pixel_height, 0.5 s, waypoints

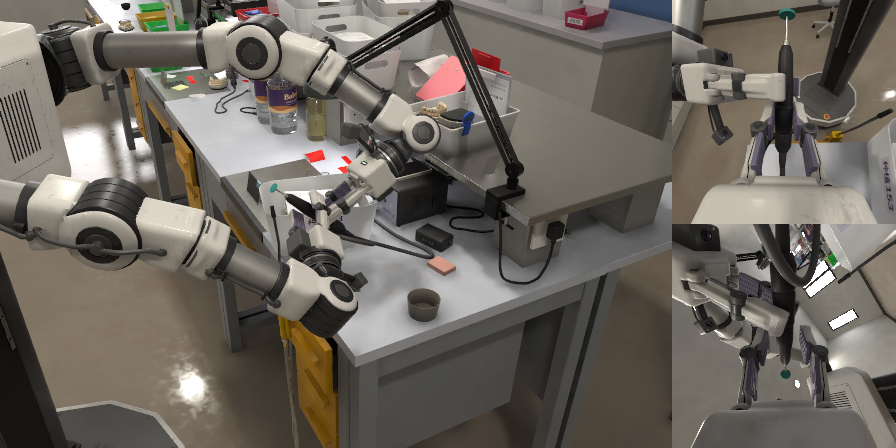R -55 509 887, -17 -18 97, -68 74 2, 40. L -28 527 901, -76 47 -44, -42 15 89, 21. Camera 738, -1 52 85, 100 1 0

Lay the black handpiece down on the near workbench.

R301228226500499501500 L316208214502515495479
